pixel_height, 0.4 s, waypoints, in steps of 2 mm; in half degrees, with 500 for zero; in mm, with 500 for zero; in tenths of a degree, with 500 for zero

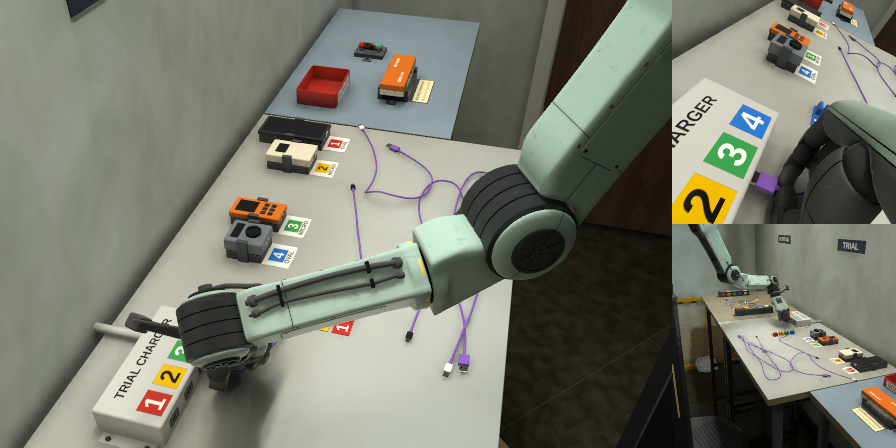R -151 753 608, -20 98 1, 32 6 95, 0, tips 20 47 129, 25 63 131, 8 54 75, -13 52 68. Base. Camera 1620, 0 62 78, 100 -1 0

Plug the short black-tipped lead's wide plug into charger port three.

R219371434500500500500t504508496i502491495m500500500r500500500 B500500500
